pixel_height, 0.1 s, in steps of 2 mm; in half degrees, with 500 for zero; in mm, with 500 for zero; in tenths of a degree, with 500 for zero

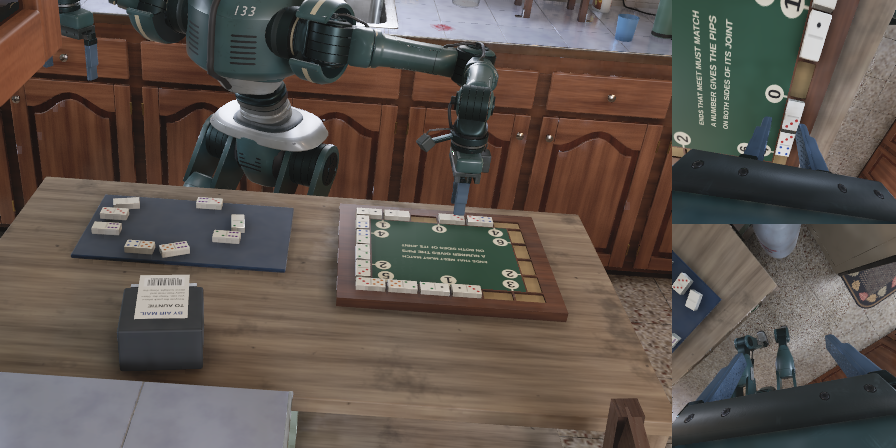R -505 585 1593, 0 100 0, -88 0 48, 110. L 289 731 1380, 0 100 2, 3 -2 100, 35. Base. Camera 1647, 3 50 87, 100 -7 0

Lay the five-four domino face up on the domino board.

R069066531 L426202460500500500500
